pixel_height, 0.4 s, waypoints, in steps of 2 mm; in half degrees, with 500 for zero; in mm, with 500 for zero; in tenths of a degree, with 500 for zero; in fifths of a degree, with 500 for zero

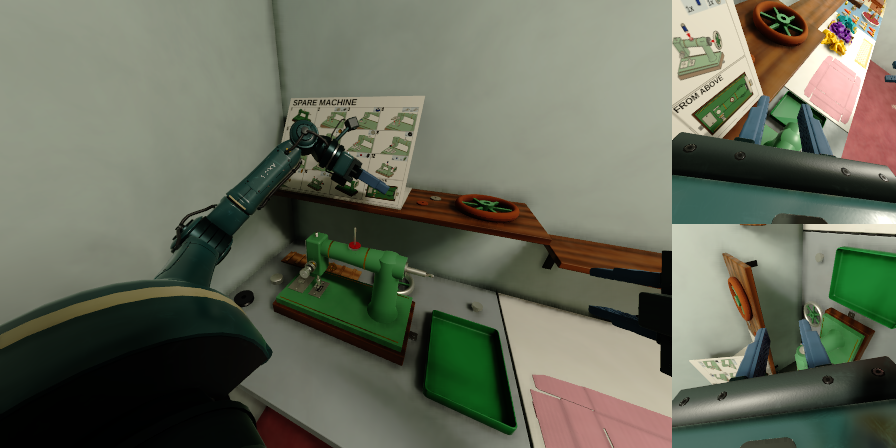R 334 203 206, 16 50 85, -8 86 -50, 37. L 107 166 513, 86 51 -8, -1 -13 -99, 36. Base. Head 44 27. Camera 1358, 0 46 89, 100 0 0

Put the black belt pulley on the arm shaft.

R606292577 L374185595497496466500 B500500500 E500500
